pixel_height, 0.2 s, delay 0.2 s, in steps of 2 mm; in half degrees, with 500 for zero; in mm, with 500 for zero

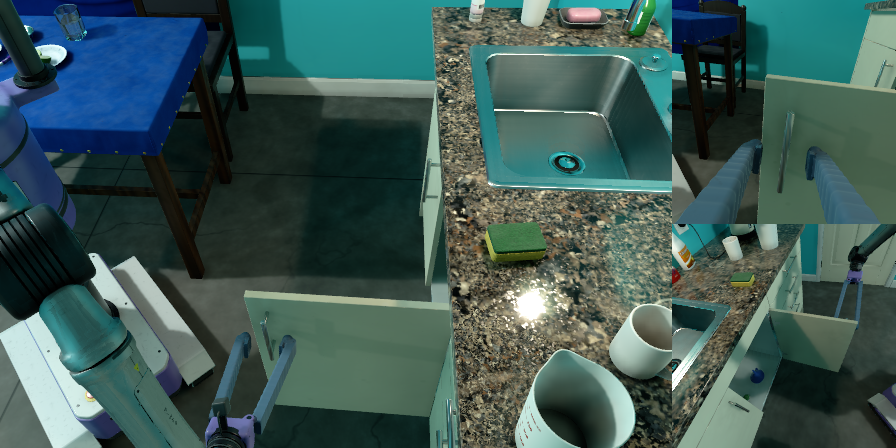R -191 1083 577, 8 49 87, 100 0 -9, 71. Camera 1706, -2 76 65, 100 3 0

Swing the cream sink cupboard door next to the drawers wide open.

R255368332500500500500
